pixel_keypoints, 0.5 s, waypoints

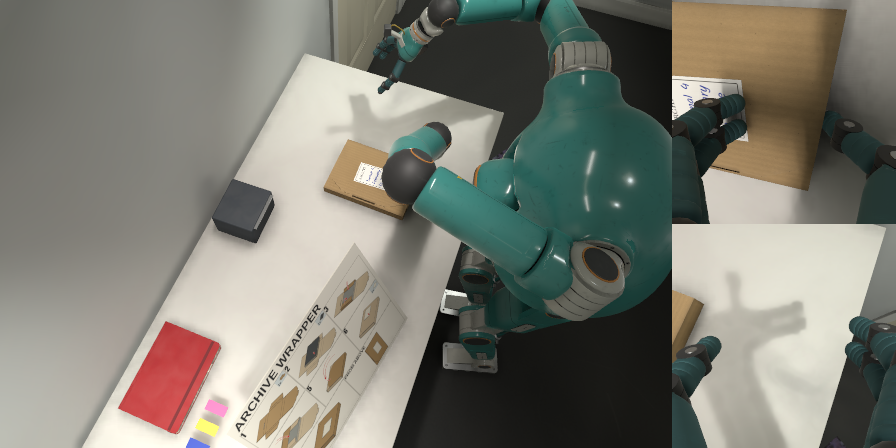R 121 -408 1423, -55 37 75, 0 -90 44, 105, tips 0 -62 145, 12 60 147, -12 60 147. L 175 -104 1385, -17 35 92, 91 42 1, 61, tips 0 39 146, 12 -39 147, -12 -39 146. Base. Camera 1239, -2 -44 -90

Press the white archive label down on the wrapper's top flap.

R573228500545298499543241501t500500500i500501500m500500500 L586400480588446481554422482t500509500i500492500m500492500 B500500500
